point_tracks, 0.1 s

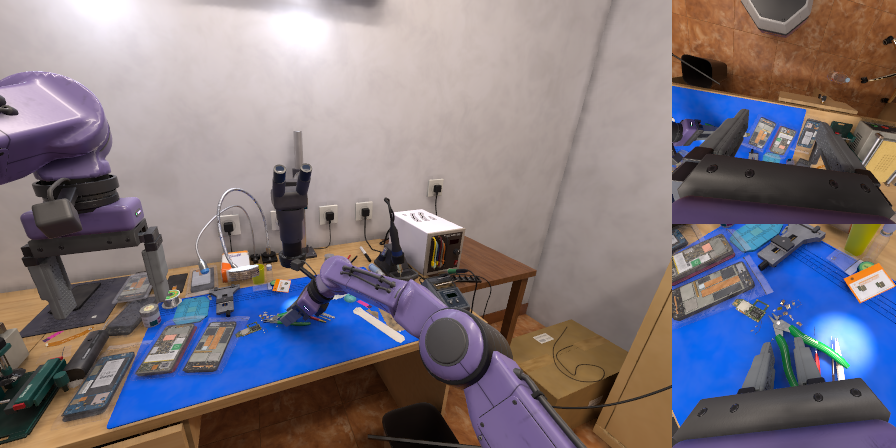R -127 249 751, -64 61 46, 28 -37 88, 30. L -284 93 354, 0 94 34, -94 11 -31, 94. Camera 519, 0 -94 -34
0: (315.4, 292.7, 0.695)
1: (284.4, 320.7, 0.729)
2: (292.2, 308.5, 0.773)
10: (84.8, 205.4, 0.313)
11: (57.8, 304.4, 0.336)
12: (164.1, 287.1, 0.372)

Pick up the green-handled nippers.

0: (314.8, 295.9, 0.700)
1: (284.0, 323.6, 0.733)
2: (291.8, 311.3, 0.777)
10: (84.9, 205.3, 0.313)
11: (57.9, 304.4, 0.336)
12: (164.2, 287.1, 0.372)
